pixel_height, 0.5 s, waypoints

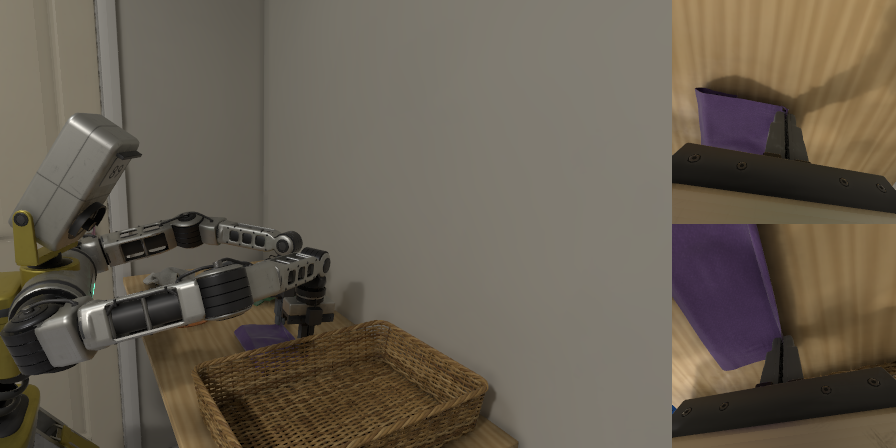R -55 502 955, -8 100 -4, 90 9 42, 2. L -130 502 1112, -8 100 -3, 90 9 42, 2. Base. Camera 532, 1 21 98, 100 -4 0

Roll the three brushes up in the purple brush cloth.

R305349028502499497498 L281319028501499497498 B500500500
